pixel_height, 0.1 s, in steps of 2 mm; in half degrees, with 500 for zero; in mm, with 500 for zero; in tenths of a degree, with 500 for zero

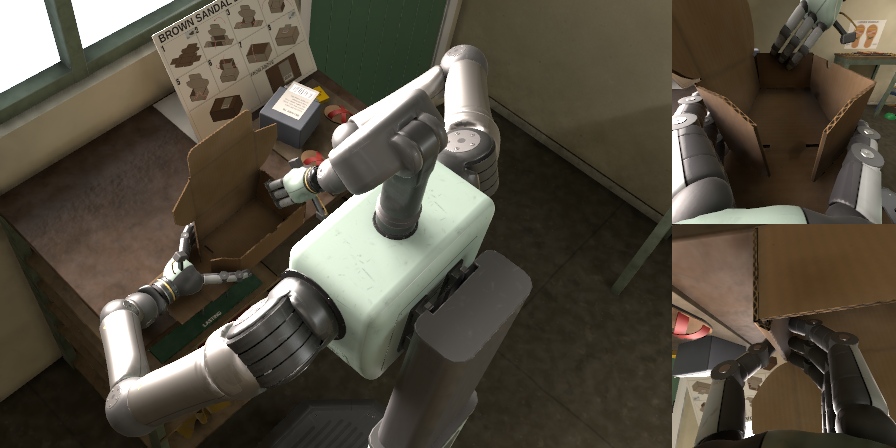R -10 1429 1113, -48 76 42, -70 -4 -72, 11, tips 0 -16 145, 23 13 146, 0 12 146, -23 12 145. L -140 1475 965, 66 5 75, 74 9 -66, 126, tips 0 87 138, 23 -84 141, 0 -80 144, -23 -77 145. Base. Camera 2348, 7 81 58, 100 -8 0

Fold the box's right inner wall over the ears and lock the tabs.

R279186460504501507489t500506498i500497499m500500500r500500500 L220250433506500493500t500497502i500502501m500503502r500500500 B500500500
